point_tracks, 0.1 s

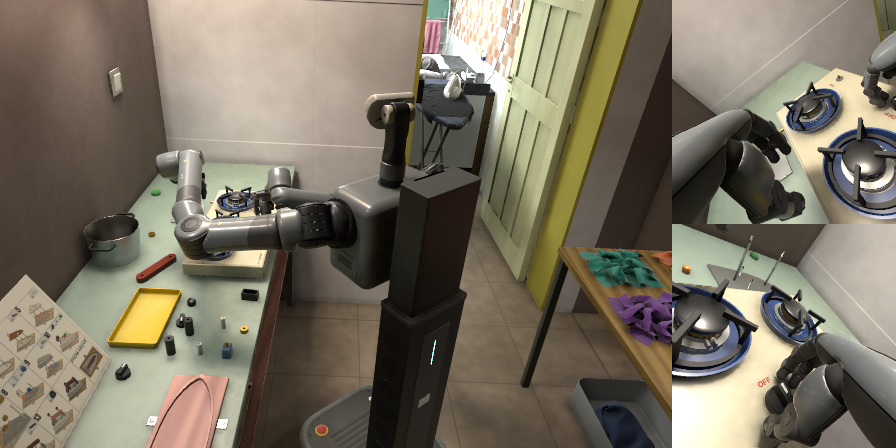R -257 -21 1756, -6 86 51, -48 -48 74, 44, tips 16 16 124, 26 77 125, 6 77 125, -13 40 65. L -466 -79 1674, 2 81 58, -6 58 -81, 47, tips 16 -15 123, 26 -79 125, 6 -79 124, -13 -40 66. Base. Camera 1762, 4 -87 -50
0: (262.1, 186.8, 1.695)
1: (265.9, 221.3, 1.733)
2: (259.3, 212.9, 1.780)
3: (0.016, 0.016, 0.124)
4: (0.026, 0.077, 0.125)
5: (0.006, 0.077, 0.125)
6: (-0.013, 0.040, 0.065)
10: (190.2, 168.3, 1.604)
11: (194.1, 205.0, 1.646)
12: (199.9, 194.2, 1.701)
13: (0.016, -0.015, 0.123)
14: (0.026, -0.079, 0.125)
15: (0.006, -0.079, 0.124)
16: (-0.013, -0.040, 0.066)
base: (0.000, 0.000, 0.000)

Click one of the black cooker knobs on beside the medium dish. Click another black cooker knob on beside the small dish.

0: (262.1, 182.5, 1.688)
1: (265.9, 217.2, 1.726)
2: (259.4, 209.0, 1.772)
3: (0.017, 0.017, 0.124)
4: (0.026, 0.076, 0.125)
6: (-0.013, 0.040, 0.067)
14: (0.026, -0.078, 0.125)
15: (0.006, -0.078, 0.124)
16: (-0.013, -0.040, 0.067)
